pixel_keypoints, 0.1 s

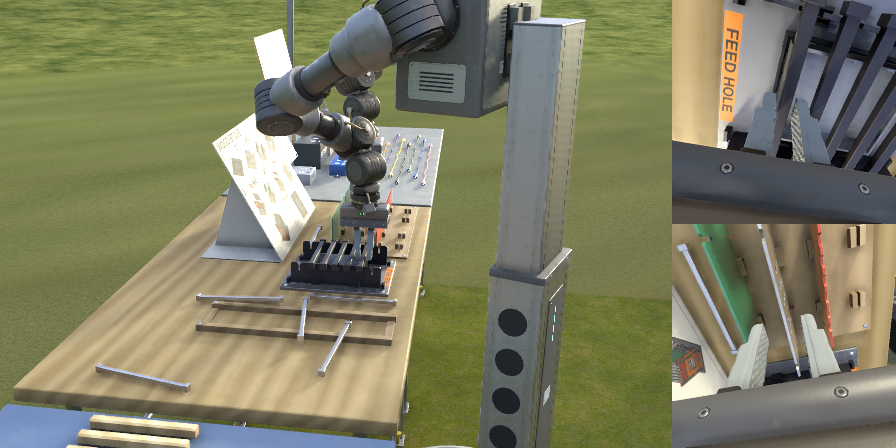R 65 -100 2140, -1 95 31, 99 6 -15, 32. L 66 71 1919, -1 95 30, -99 -6 14, 16. Base. Camera 708, 1 -95 -31

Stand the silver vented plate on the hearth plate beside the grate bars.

R524378500514444501533445501 L528468499517539500536541499
